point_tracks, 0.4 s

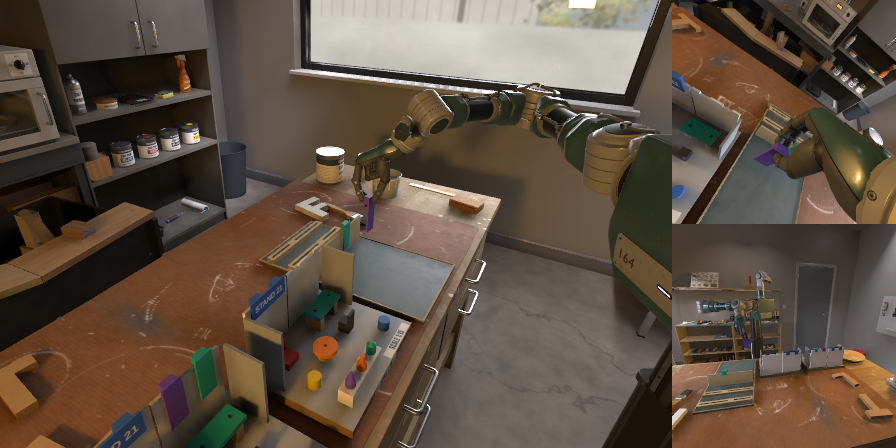R 76 -63 917, -7 92 39, -88 -24 41, 10, tips 15 34 124, 24 60 125, 7 60 125, -10 42 56, -22 41 51. Base. Camera 656, 2 -87 -49
0: (374.1, 142.5, 0.870)
1: (374.5, 196.6, 0.910)
2: (362.3, 193.7, 0.923)
3: (0.015, 0.034, 0.124)
4: (0.024, 0.060, 0.125)
5: (0.007, 0.060, 0.125)
6: (-0.010, 0.042, 0.056)
7: (-0.022, 0.041, 0.051)
base: (0.000, 0.000, 0.000)

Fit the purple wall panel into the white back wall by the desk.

0: (346.2, 148.8, 0.800)
1: (345.3, 207.2, 0.839)
2: (336.8, 205.1, 0.847)
3: (0.016, 0.045, 0.120)
4: (0.023, 0.053, 0.123)
5: (0.005, 0.052, 0.122)
7: (-0.021, 0.041, 0.052)
